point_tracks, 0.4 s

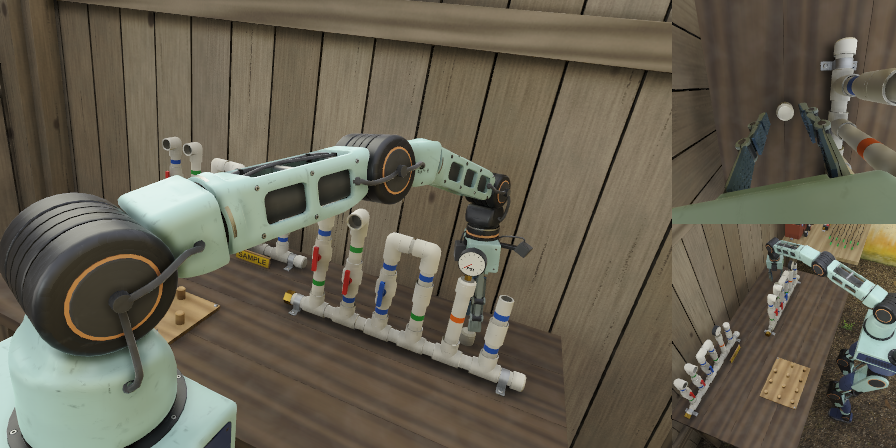R 298 195 936, 1 94 34, -18 33 -93, 54. Base. Camera 564, 12 -92 -37
0: (477.9, 262.6, 0.895)
1: (470.4, 304.5, 0.970)
2: (474.3, 322.3, 0.901)
base: (0.000, 0.000, 0.000)

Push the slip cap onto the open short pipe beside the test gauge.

0: (477.5, 264.1, 0.896)
1: (470.0, 305.7, 0.971)
2: (474.0, 323.7, 0.903)
